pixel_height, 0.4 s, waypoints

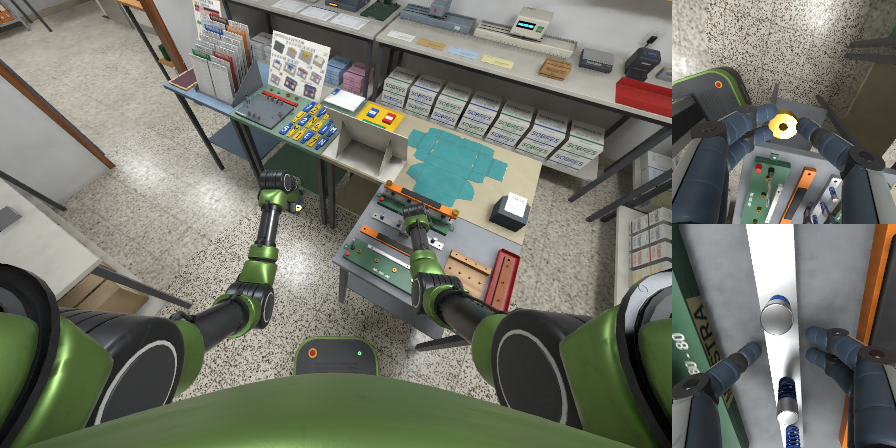R 314 945 516, 0 100 -1, -50 -1 -87, 41, tips 0 -30 145, 12 28 147, -12 28 147. L -150 778 526, 0 100 0, 37 0 93, 18, tips 0 20 145, 12 -15 147, -12 -17 146. Base. Camera 962, 0 87 50, 100 0 0

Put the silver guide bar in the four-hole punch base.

R405229016500500500491t500504500i500495500m500495500 L296206183500500500485t500490497i500509497m500509497 B500500500
